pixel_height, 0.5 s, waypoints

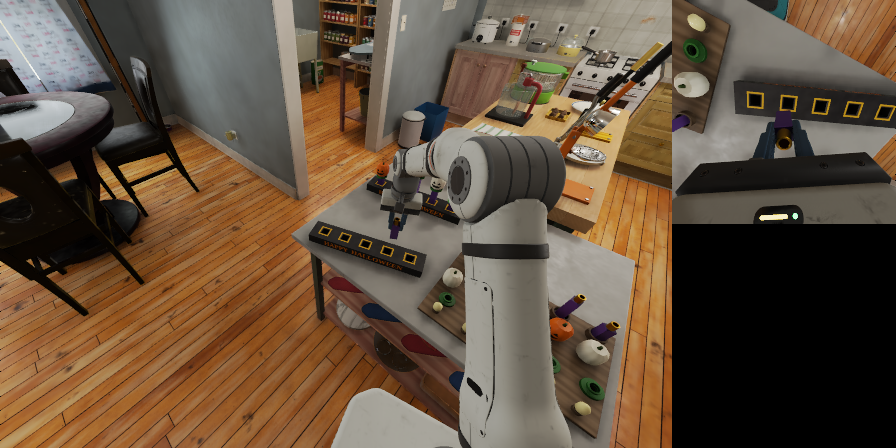R 188 584 580, 1 100 -1, -97 1 23, 22. Base. Camera 745, 0 71 71, 100 0 0

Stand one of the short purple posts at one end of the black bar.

R335214137501519501478 B500500500
